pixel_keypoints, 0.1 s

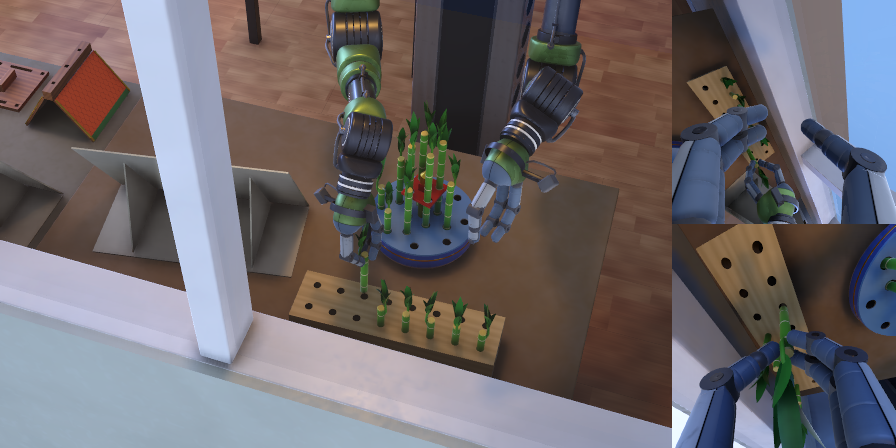R 49 56 1806, 16 71 68, 56 -64 53, 5, tips 0 -12 146, 12 12 147, -12 10 147. L 234 12 1580, -26 90 34, -62 11 -77, 34, tips 0 26 145, 12 -24 146, -12 -25 147. Base. Camera 1602, -2 -65 -76

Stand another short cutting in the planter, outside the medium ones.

R516453508522530508529521506t500502499i500498500m500498499 L670405500638512501653507499t500500500i500500500m500500500 B500500500
